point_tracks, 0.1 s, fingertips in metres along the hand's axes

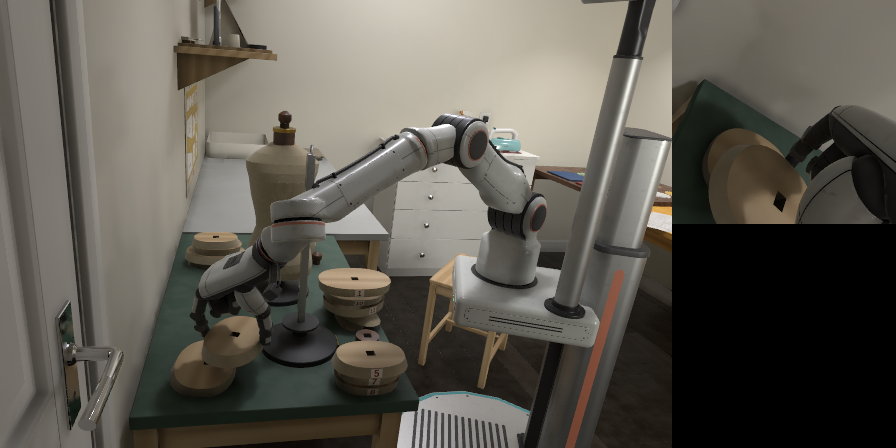R -194 208 950, 1 83 56, -98 -10 15, 67, tips 21 7 177, 22 126 178, 9 64 89, -15 60 80, -31 60 72. Base. Camera 608, 8 -94 -32
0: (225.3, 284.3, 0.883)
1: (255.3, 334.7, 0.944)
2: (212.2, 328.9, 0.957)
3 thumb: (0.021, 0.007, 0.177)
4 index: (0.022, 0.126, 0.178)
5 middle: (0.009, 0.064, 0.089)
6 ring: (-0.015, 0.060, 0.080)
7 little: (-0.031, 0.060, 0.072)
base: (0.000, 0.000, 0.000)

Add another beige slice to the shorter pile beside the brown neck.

0: (237.3, 280.3, 0.885)
1: (264.7, 332.6, 0.939)
2: (231.5, 325.2, 0.961)
3 thumb: (0.024, 0.050, 0.172)
4 index: (0.025, 0.082, 0.173)
6 ring: (-0.015, 0.061, 0.079)
